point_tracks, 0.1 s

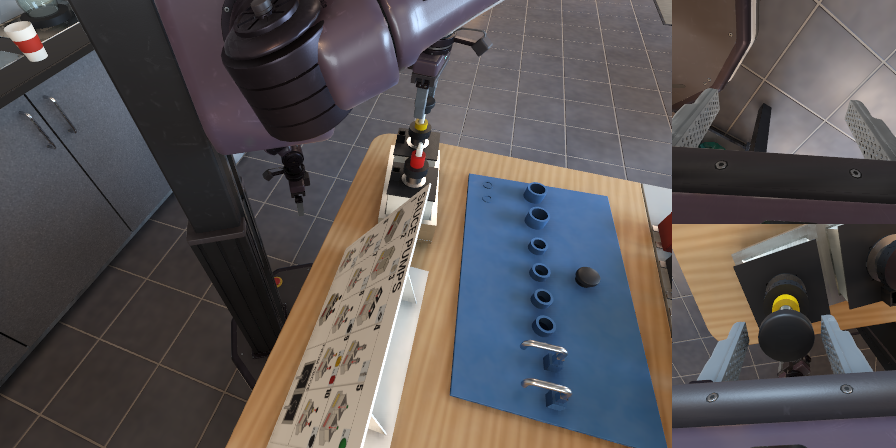R 192 -262 784, 3 62 78, -44 71 -55, 62. L -130 -84 1267, 3 62 78, -19 -77 62, 110. Base. Camera 1478, -3 -62 -78
0: (433.4, 47.2, 0.690)
1: (429.1, 92.9, 0.806)
2: (417.6, 112.9, 0.761)
10: (294.0, 174.2, 1.173)
11: (295.8, 186.1, 1.307)
12: (300.4, 212.9, 1.227)
base: (0.000, 0.000, 0.000)

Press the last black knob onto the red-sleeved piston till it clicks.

0: (433.3, 45.7, 0.687)
1: (429.0, 91.5, 0.804)
2: (417.3, 112.0, 0.758)
10: (293.9, 174.3, 1.173)
11: (295.8, 186.1, 1.307)
12: (300.3, 213.0, 1.227)
